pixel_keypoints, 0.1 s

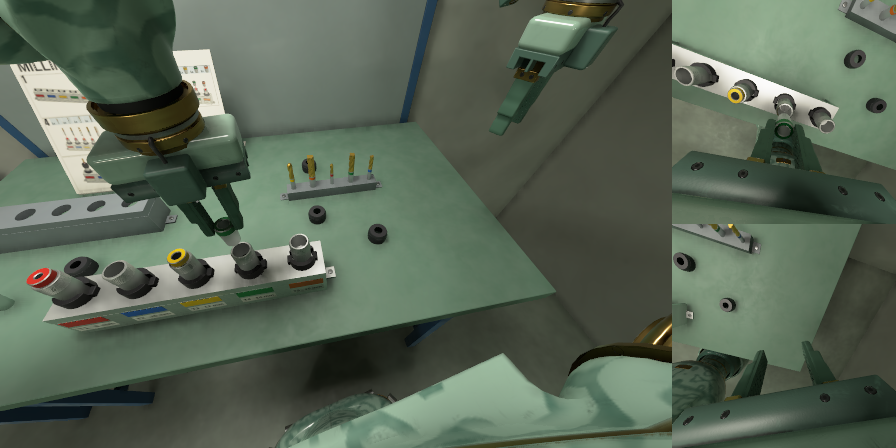R 267 -162 346, 0 63 78, 77 -50 40, 49. L -145 -3 286, 0 62 78, 95 -24 19, 25. Base. Camera 420, 0 -63 -78

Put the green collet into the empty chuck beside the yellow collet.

R734186501 L334368516401492507373502514 B500500500
